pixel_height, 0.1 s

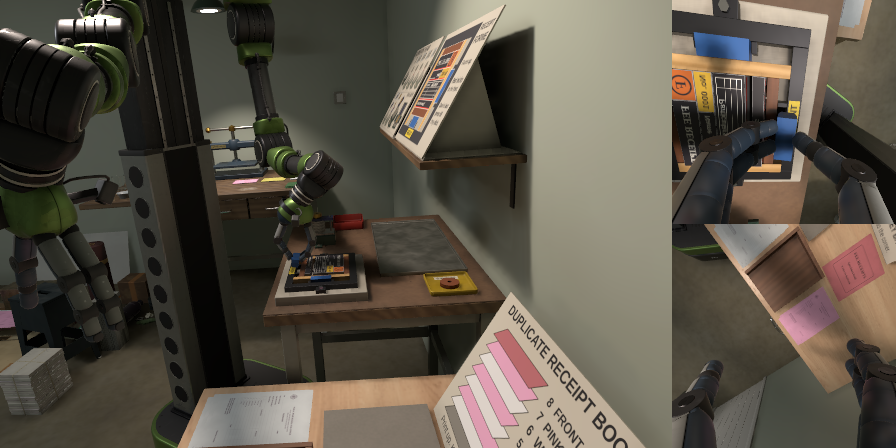R -312 200 424, 0 100 0, 86 0 -50, 126, tips 0 -75 146, 12 74 147, -12 74 147. L -133 393 1061, -8 100 0, -100 -8 1, 15, tips 0 17 145, 12 -14 146, -12 -15 146. Base. Camera 473, -2 29 96, 100 7 0

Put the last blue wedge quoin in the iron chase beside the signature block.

R062307272 L296255075500499500486t500489496i500509496m500508497 B500500500
